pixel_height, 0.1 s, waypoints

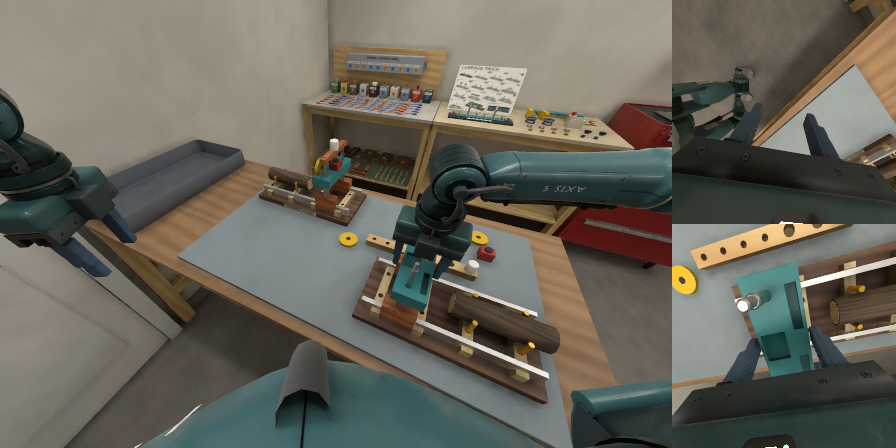R 159 357 272, 2 100 7, 90 1 -44, 69. L -352 271 232, 0 100 0, -9 0 100, 58. Base. Camera 512, 0 67 74, 100 0 0

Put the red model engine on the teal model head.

R418257174499500500500 L112251240501499501500 B500500499
